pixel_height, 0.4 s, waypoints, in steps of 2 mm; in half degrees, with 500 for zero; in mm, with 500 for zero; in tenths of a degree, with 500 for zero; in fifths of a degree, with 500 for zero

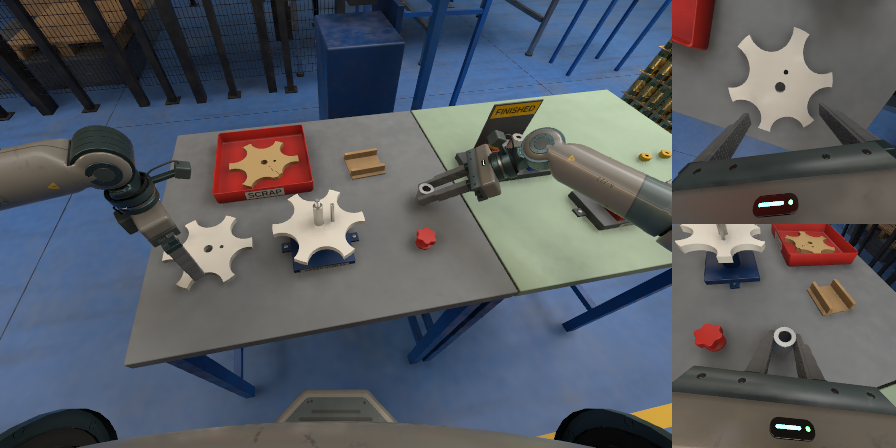R 226 542 504, -75 64 13, 18 0 98, 35. L -329 530 322, 1 100 0, 66 0 -75, 128. Base. Head 0 53. Camera 1439, 0 80 60, 100 0 0

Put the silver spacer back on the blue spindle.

R416170497500500500465 L182251454500500500500 B500500500 E500500
